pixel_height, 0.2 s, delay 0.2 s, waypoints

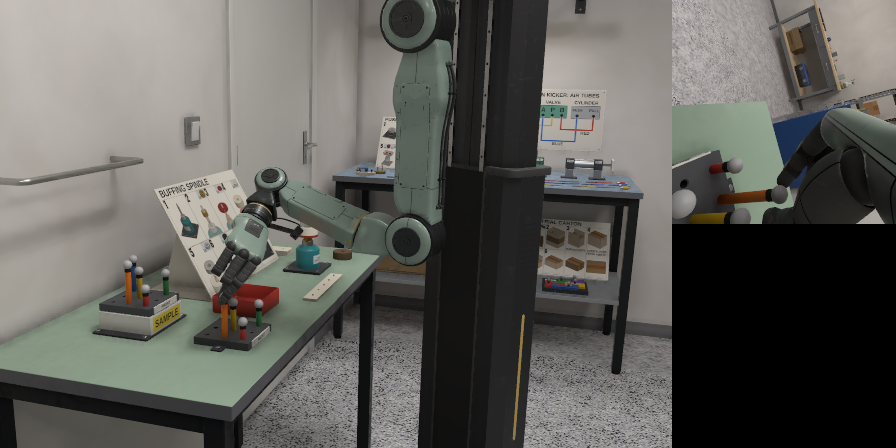R -216 417 1289, -51 85 -17, 15 -10 -98, 13, tips 19 33 149, 20 79 150, 8 52 90, -13 48 79. Base. Camera 523, 0 21 98, 100 -2 0

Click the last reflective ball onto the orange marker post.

R224292108501500500498t500502500i500498500m500500500r500500500 B500500500
